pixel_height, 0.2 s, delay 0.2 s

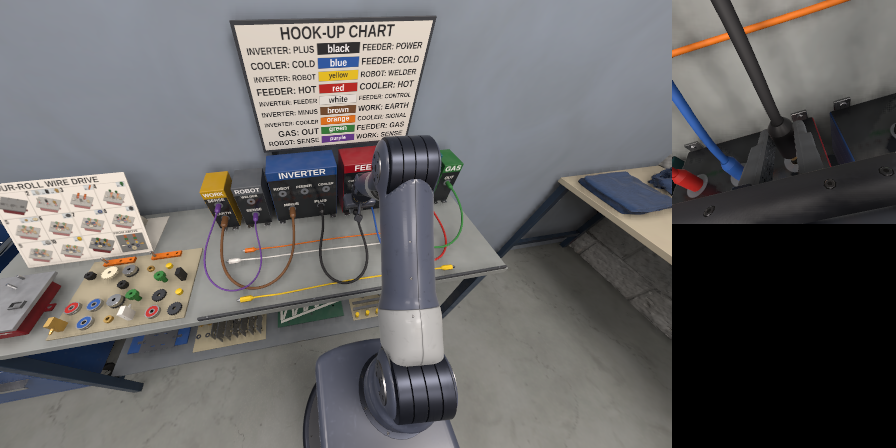R 79 648 661, -7 91 41, -99 0 -17, 23. Base. Head -8 48. Camera 718, 0 74 67, 100 0 0

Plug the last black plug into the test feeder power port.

R353205070500500500477
